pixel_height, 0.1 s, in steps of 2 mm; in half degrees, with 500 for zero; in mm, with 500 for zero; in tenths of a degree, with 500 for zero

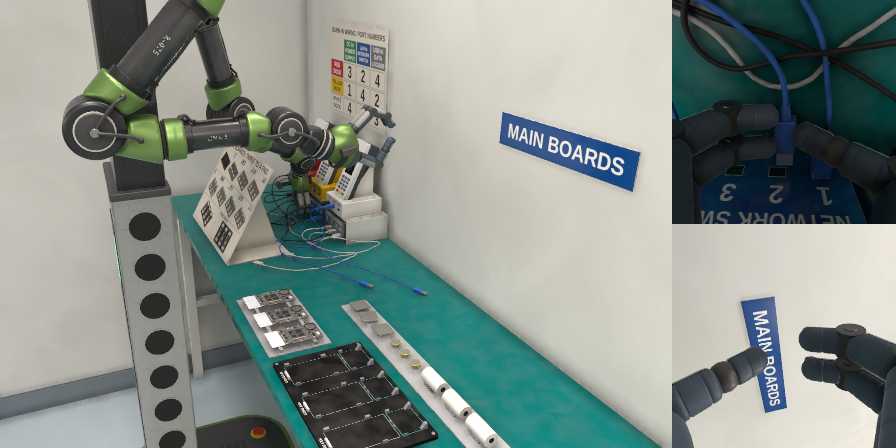R 119 295 1238, 92 -20 34, -18 -98 -7, 21, tips 0 -20 129, 12 18 131, -12 19 131. L -117 739 1912, 4 100 0, -35 2 94, 9, tips 0 14 129, 12 -12 130, -12 -12 130. Base. Camera 1557, 0 38 93, 100 0 0

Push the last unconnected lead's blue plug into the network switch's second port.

R392130631500500500501t500499500i500500500m500500500 L302213408499502501491t500496498i500505497m500503499 B500500500
